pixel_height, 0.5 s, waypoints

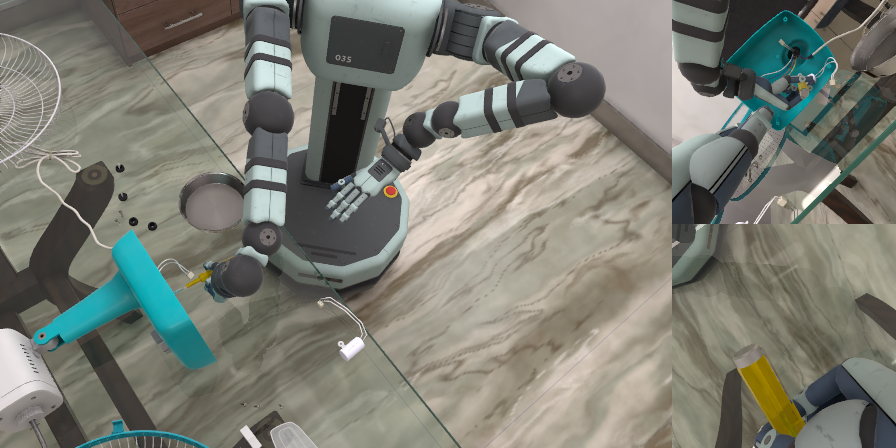R -139 1075 516, -65 42 63, 28 91 -32, 0, tips 15 35 103, 15 42 104, 5 39 51, -9 36 47. L 149 1032 659, -21 96 -20, 69 29 66, 24, tips 47 -87 62, 23 -122 80, 4 -126 89, -15 -121 82. Camera 1133, 9 86 51, 99 -11 0

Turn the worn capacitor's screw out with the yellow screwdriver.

R206267058494502496500t502529483i505475484m500499501r500500500 L353203101500500500501t500500501i500500500m500497496r500500500
